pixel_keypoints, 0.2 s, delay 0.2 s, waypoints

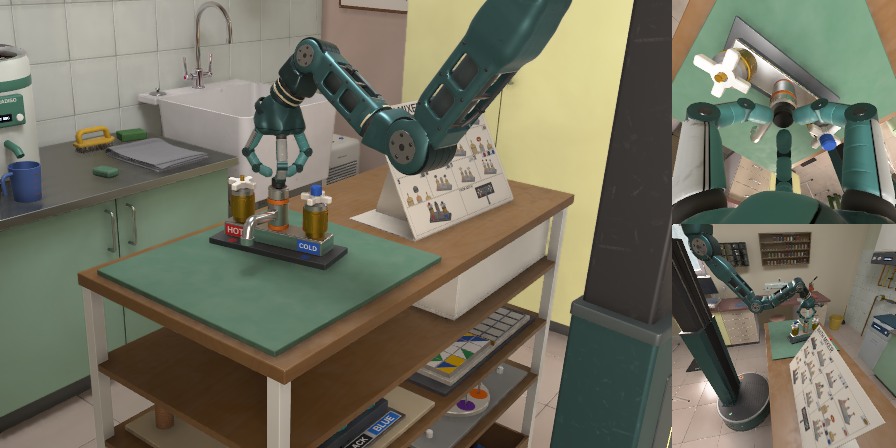R -107 -84 1394, -4 93 36, 93 16 -32, 25, tips 0 -22 135, 17 10 135, -18 10 135. Base. Camera 568, 4 -94 -35

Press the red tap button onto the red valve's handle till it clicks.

R433302522421392521444397520t500500501i502501501m499501500 B500500500
